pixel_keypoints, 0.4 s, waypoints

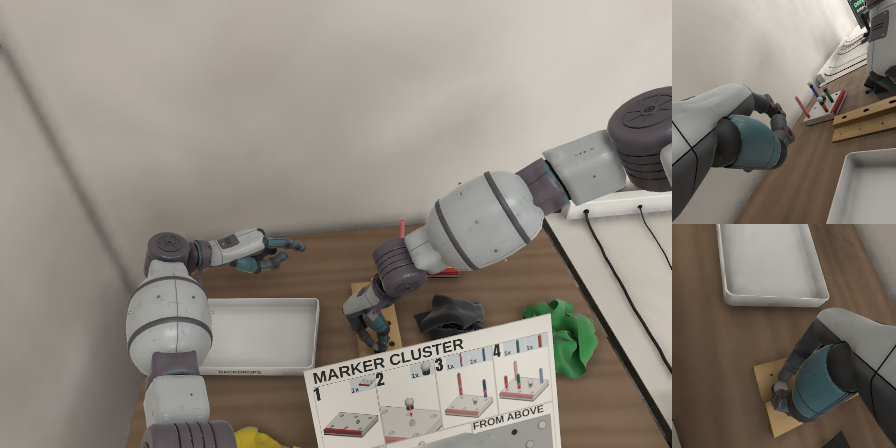R 87 256 1043, 30 83 47, -70 -14 70, 2, tips 21 42 153, 24 76 155, 9 55 79. L -146 99 1122, 47 45 76, -70 71 2, 0, tips 44 -96 117, 40 -136 150, 8 -50 80. Base. Camera 931, -6 -74 -66

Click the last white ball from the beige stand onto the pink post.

R523594484542659487537656482t501508498i501492498m500500500 L406530500t500500500i500500500m500500500 B500500500
